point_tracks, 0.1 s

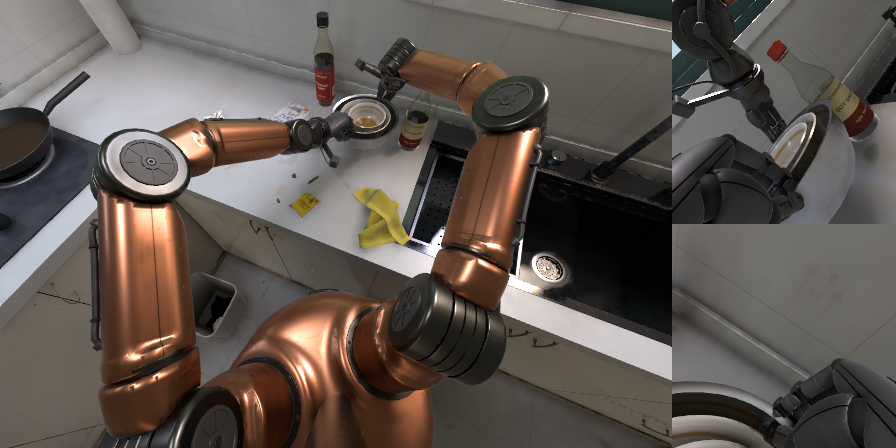R 131 -375 811, -28 37 89, 50 -73 46, 0, tips 14 33 103, 17 43 105, 2 41 105, -10 40 102. L 31 -239 738, 30 14 95, -55 83 5, 0, tips 13 -39 102, 16 -49 104, 4 -50 103, -10 -50 101. Camera 659, 0 -47 -88
0: (397.3, 63.6, 0.704)
1: (376.7, 100.9, 0.806)
2: (379.6, 97.4, 0.815)
3: (0.014, 0.033, 0.103)
4: (0.017, 0.043, 0.105)
5: (0.002, 0.041, 0.105)
6: (-0.010, 0.040, 0.102)
10: (333.2, 113.4, 0.625)
11: (344.3, 139.3, 0.739)
12: (348.4, 133.2, 0.738)
13: (0.013, -0.039, 0.102)
14: (0.016, -0.049, 0.104)
15: (0.004, -0.050, 0.103)
16: (-0.010, -0.050, 0.101)

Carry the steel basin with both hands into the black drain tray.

0: (399.1, 67.5, 0.669)
1: (377.3, 105.7, 0.771)
2: (380.4, 102.1, 0.780)
3: (0.016, 0.058, 0.090)
4: (0.016, 0.026, 0.097)
5: (0.004, 0.033, 0.101)
6: (-0.009, 0.035, 0.099)
10: (331.3, 119.1, 0.591)
11: (343.4, 145.5, 0.705)
12: (347.7, 139.1, 0.704)
13: (0.016, -0.062, 0.089)
14: (0.016, -0.036, 0.099)
15: (0.004, -0.044, 0.100)
16: (-0.010, -0.048, 0.101)
